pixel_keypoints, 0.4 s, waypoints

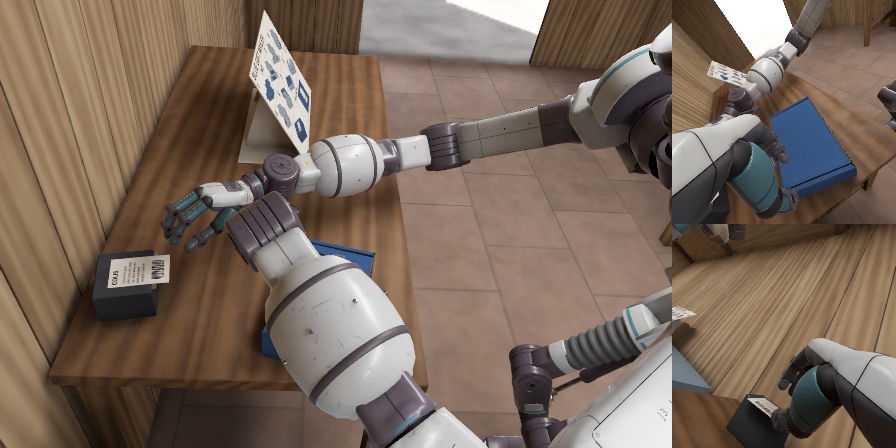R -308 32 1090, -66 75 -2, -40 -37 -84, 31, tips 22 33 153, 30 84 154, 6 84 154. L -80 131 921, -9 82 56, -8 55 -83, 44, tips 22 -26 153, 30 -90 155, 6 -90 154. Base. Camera 1673, 7 -74 -67

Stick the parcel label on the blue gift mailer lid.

R384478526351549514336532509t500500500i500500500m500500500 L455528500450631502455596498t500500500i500500500m500501500 B500500500
